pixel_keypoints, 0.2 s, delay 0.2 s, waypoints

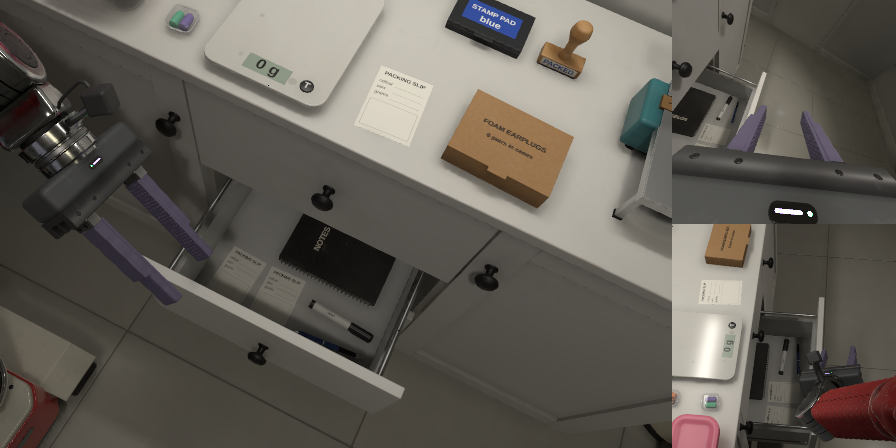R -174 53 626, 57 72 40, -32 64 -69, 60. Camera 1367, 12 -41 -90

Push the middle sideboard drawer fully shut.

R304518503383569539368651544
